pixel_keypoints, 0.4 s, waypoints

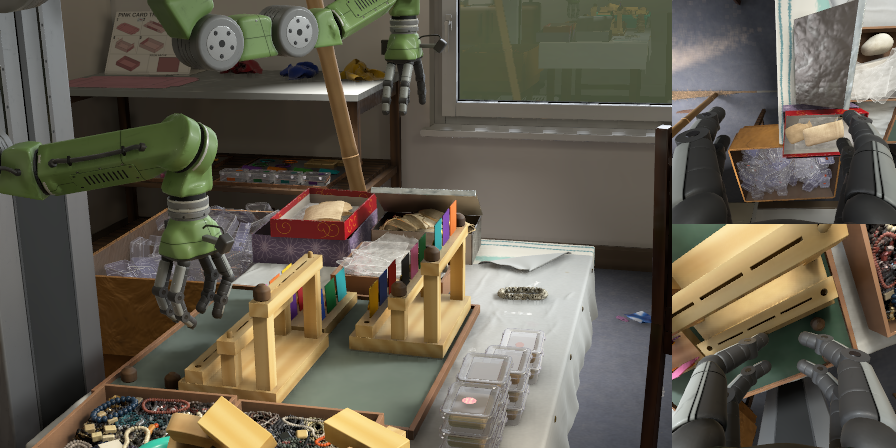R -208 131 1469, 3 96 28, -68 23 -70, 33, tips 18 -24 147, 18 24 147, -18 23 147, -18 -24 147. L 146 -256 2099, 3 96 27, -35 26 -90, 126, tips 18 74 147, 18 -74 147, -18 -74 147, -18 74 147. Base. Camera 621, -3 -96 -27

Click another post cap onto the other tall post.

R320579484338686484315704482t500499500i500500500m500500500r500500500 L567235500557327500577312500 B500500500
